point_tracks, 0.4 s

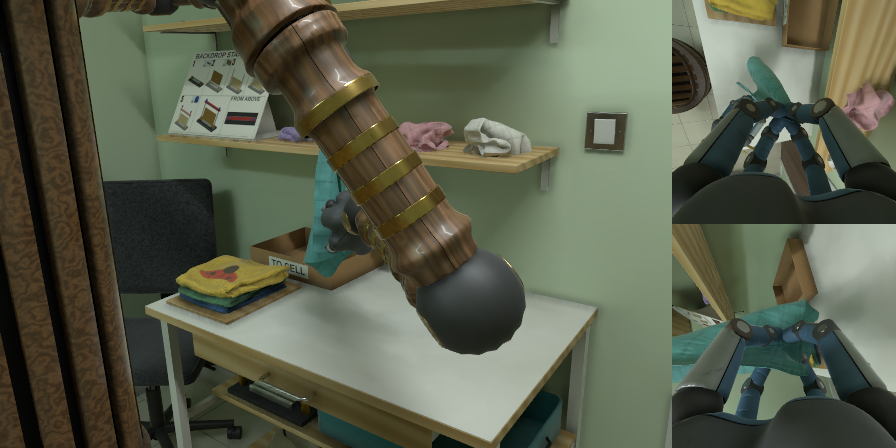R 23 11 1262, -11 11 99, -64 75 -15, 5, tips 0 -14 174, 12 -2 173, -1 11 173, -12 0 172. L -18 -233 1236, 11 79 61, -21 -58 79, 0, tips 0 12 177, 10 2 176, -1 -7 174, -13 -2 177. Base. Camera 617, -4 -96 -28
0: (352.9, 222.1, 1.144)
1: (348.9, 223.6, 1.264)
2: (341.6, 232.2, 1.261)
3: (0.000, -0.014, 0.174)
4: (0.012, -0.002, 0.173)
5: (-0.001, 0.011, 0.173)
6: (-0.012, 0.000, 0.172)
10: (319.4, 61.5, 1.163)
11: (325.6, 112.8, 1.244)
12: (327.4, 116.8, 1.228)
13: (0.000, 0.012, 0.177)
14: (0.010, 0.002, 0.176)
15: (-0.001, -0.007, 0.174)
16: (-0.013, -0.002, 0.177)
base: (0.000, 0.000, 0.000)

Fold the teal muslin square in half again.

0: (353.0, 222.2, 1.144)
1: (348.9, 223.8, 1.264)
2: (341.8, 232.3, 1.260)
3: (0.000, -0.014, 0.176)
4: (0.012, 0.000, 0.175)
5: (0.000, 0.011, 0.174)
6: (-0.013, 0.000, 0.174)
10: (319.4, 61.4, 1.163)
11: (325.6, 112.7, 1.244)
12: (327.4, 116.7, 1.228)
13: (0.000, -0.008, 0.163)
14: (-0.017, 0.000, 0.156)
15: (0.000, 0.017, 0.156)
16: (0.018, 0.000, 0.155)
